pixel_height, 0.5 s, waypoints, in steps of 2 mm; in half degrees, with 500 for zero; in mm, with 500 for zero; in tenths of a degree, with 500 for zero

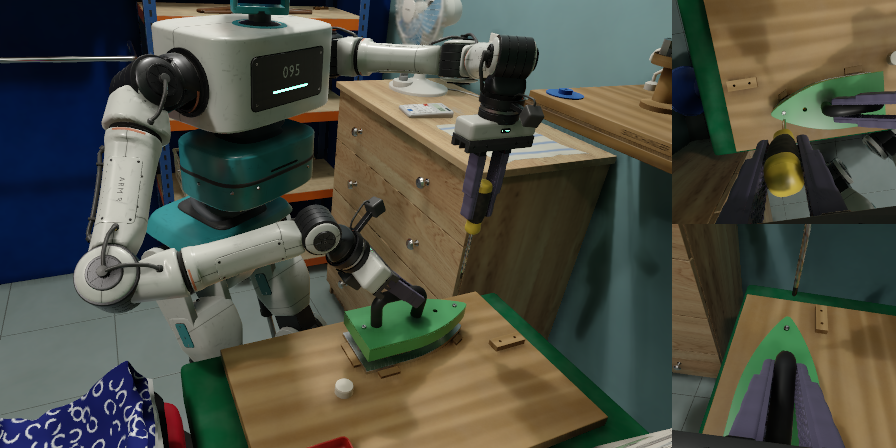R 178 557 750, 69 66 29, 39 0 -92, 21. L 275 393 789, 0 100 0, -92 0 -38, 29. Base. Camera 1395, 3 49 87, 100 -7 0

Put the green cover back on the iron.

R409302409500500500479 L476208501500500500471 B500500500
